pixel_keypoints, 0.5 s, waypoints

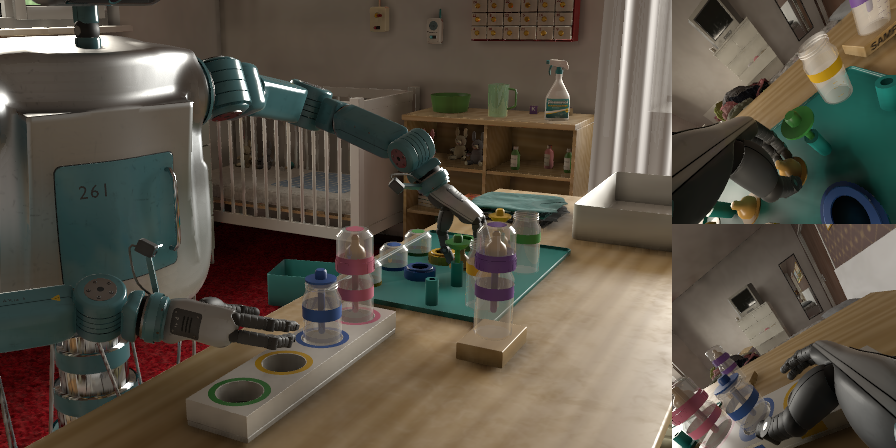R -91 132 1095, 75 9 66, 63 19 -75, 72, tips 15 3 124, 22 90 126, 5 90 125. L 234 63 1516, 1 97 25, -92 -9 38, 24, tips 15 -27 124, 21 -67 125, 4 -66 125. Base. Camera 1291, -1 -97 -25

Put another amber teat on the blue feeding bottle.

R357642500413628501454659498t500499500i500500500m500500500 L623369473614466472628467475t501490498i500506499m501503499
